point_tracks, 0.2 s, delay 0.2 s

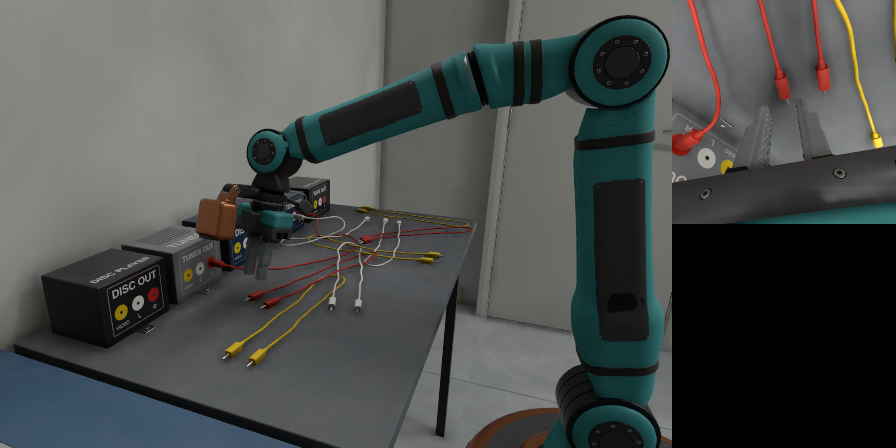R -153 89 861, -18 98 11, 74 21 -64, 25. Camera 1198, 1 -96 -29
0: (265.2, 207.8, 0.848)
1: (247.3, 266.4, 0.875)
2: (262.2, 272.9, 0.847)

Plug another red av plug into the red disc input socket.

0: (266.6, 228.2, 0.860)
1: (248.9, 285.4, 0.887)
2: (263.6, 292.5, 0.859)
